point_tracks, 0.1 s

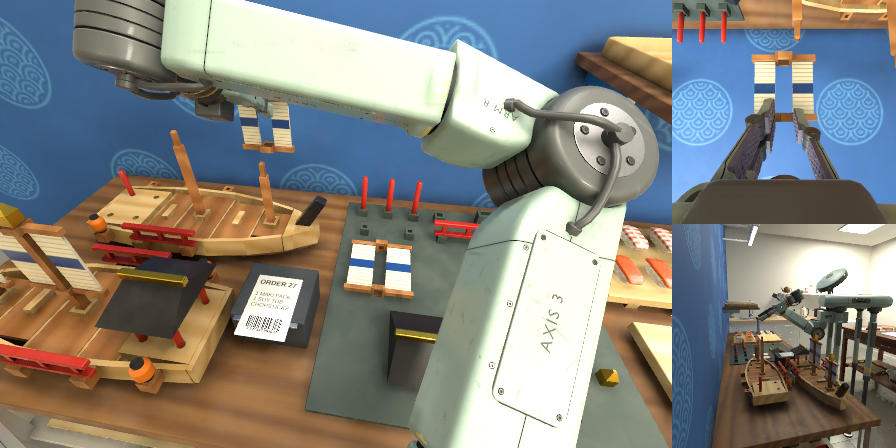R -122 -188 483, 13 -16 98, -99 -11 12, 23. Base. Head 29 40. Camera 498, 0 -76 -64
0: (213.9, 74.9, 0.366)
1: (267.8, 99.4, 0.481)
2: (240.4, 97.6, 0.486)
base: (0.000, 0.000, 0.000)
head: (0.501, 0.701)

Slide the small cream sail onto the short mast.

0: (203.8, 85.0, 0.380)
1: (254.5, 105.2, 0.495)
2: (234.9, 103.8, 0.499)
head: (0.502, 0.700)
